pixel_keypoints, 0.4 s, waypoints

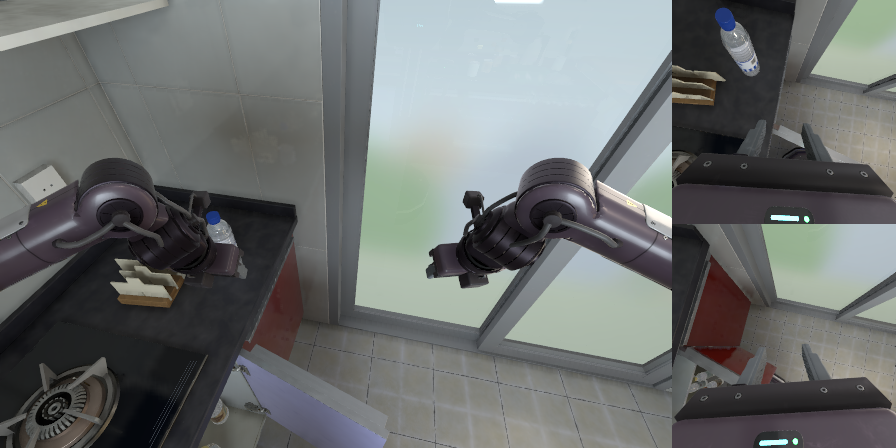R 215 92 585, -4 36 93, 100 -7 7, 50. L -213 93 587, 5 36 93, 99 7 -8, 51. Base. Head 0 44. Camera 1524, 0 -72 -69

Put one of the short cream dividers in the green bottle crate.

R638545499591571499625567499 L362545498408571499374567499 B513525458 E500500
